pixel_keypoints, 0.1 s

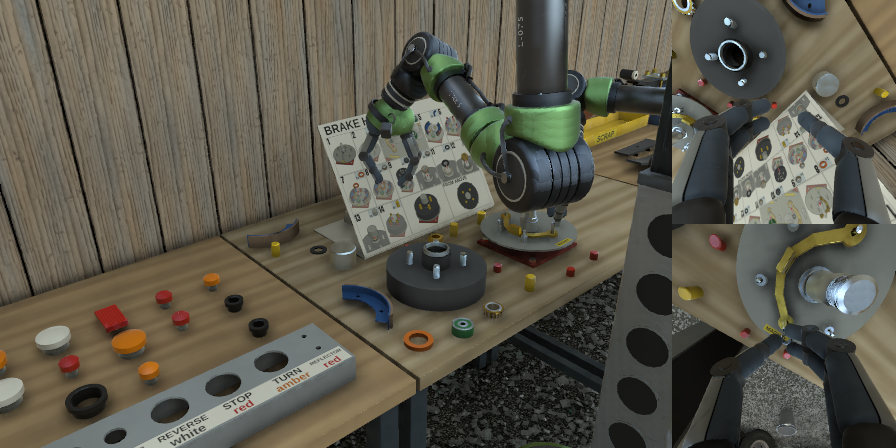R 452 -26 1218, 2 91 40, 22 -40 89, 3, tips 0 -11 146, 12 9 147, -12 9 147. L 106 -92 1159, 5 90 43, -96 -7 26, 30, tips 0 24 145, 12 -23 147, -12 -23 147. Base. Camera 618, -5 -90 -43

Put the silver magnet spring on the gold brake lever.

R725395501719482502718478498t500504499i500497499m500497499 L553338500539427501567429499t500499500i500500500m500500500 B500500500
